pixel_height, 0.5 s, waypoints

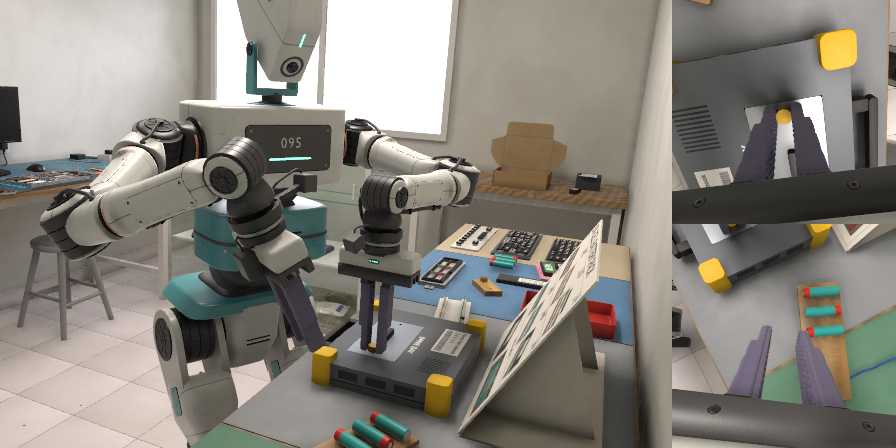R -21 342 773, 37 91 21, 50 0 -86, 28. L 86 431 956, 0 100 0, -90 0 44, 17. Base. Camera 492, 1 23 97, 100 -5 0

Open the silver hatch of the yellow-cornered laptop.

R318329148500492501500 L376323094500497500495 B500500500
